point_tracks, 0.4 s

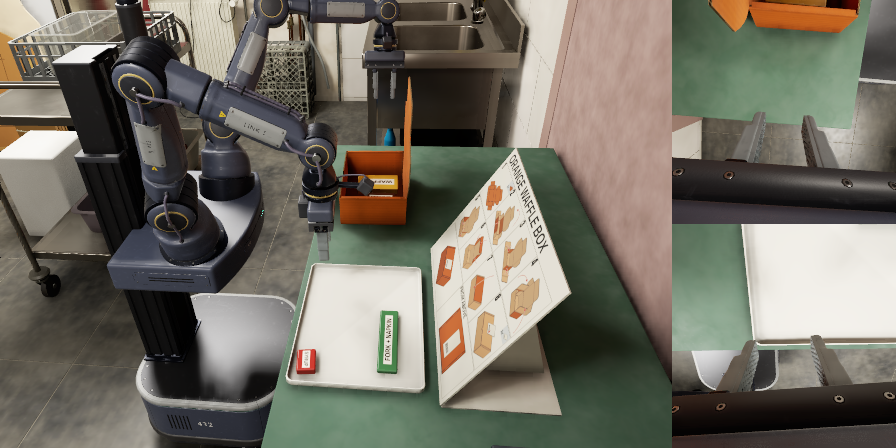R -23 43 1062, 4 82 57, -4 57 -82, 53. L 140 -376 1506, 1 94 34, -99 -3 11, 36. Base. Camera 744, -4 -82 -57
0: (320.4, 194.1, 0.993)
1: (324.7, 233.5, 1.091)
2: (322.7, 255.1, 1.032)
10: (384.1, 49.9, 1.465)
11: (373.5, 93.5, 1.509)
12: (393.0, 93.5, 1.503)
base: (0.000, 0.000, 0.000)

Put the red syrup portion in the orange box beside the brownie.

0: (310.0, 235.7, 0.913)
1: (315.2, 274.4, 1.011)
2: (313.4, 300.3, 0.951)
